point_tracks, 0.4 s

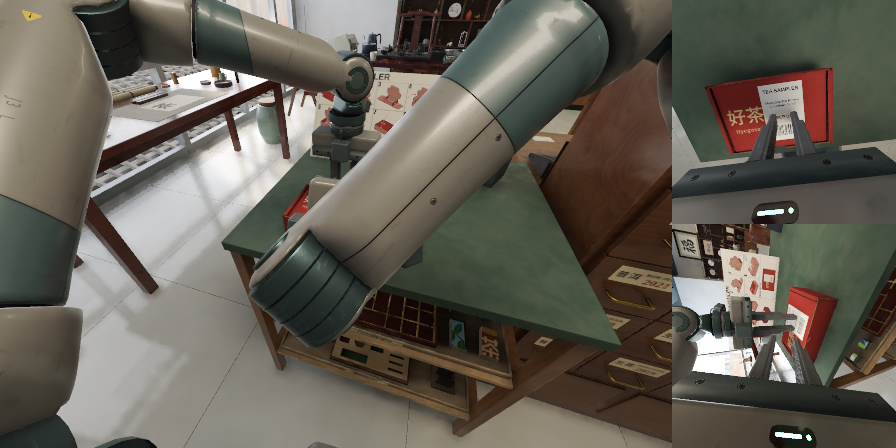R -1 -27 438, 7 -27 96, -13 95 28, 30. L 19 -50 594, -1 78 63, 95 19 -23, 26. Base. Head 13 41. Camera 432, 0 -76 -65
0: (327.8, 227.4, 0.323)
1: (336.5, 192.9, 0.431)
2: (332.7, 221.0, 0.445)
10: (344.7, 152.9, 0.519)
11: (352.6, 203.3, 0.589)
12: (333.8, 199.9, 0.600)
base: (0.000, 0.000, 0.000)
head: (0.220, 0.707)

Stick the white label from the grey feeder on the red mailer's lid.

0: (327.9, 227.7, 0.323)
1: (336.4, 192.9, 0.431)
2: (332.7, 221.1, 0.445)
10: (340.0, 158.6, 0.492)
11: (348.9, 210.8, 0.562)
12: (329.2, 207.0, 0.573)
head: (0.222, 0.708)
